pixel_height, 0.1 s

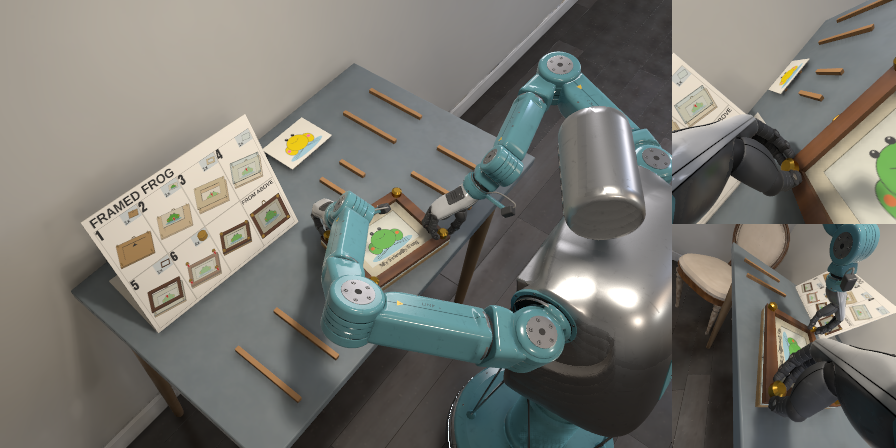R 241 1186 862, 1 100 0, -99 1 -12, 17, tips 13 30 124, 24 63 125, 6 63 125. L -25 1185 858, 0 100 -1, 60 -1 -80, 17, tips 17 -31 125, 24 -63 125, 7 -64 125. Base. Camera 1234, -1 80 60, 100 1 0

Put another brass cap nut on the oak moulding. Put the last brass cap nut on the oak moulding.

R442231049500538500485t503505499i500497499m500496499 L327233049501537500485t495493498i500500500m500502500 B500500500
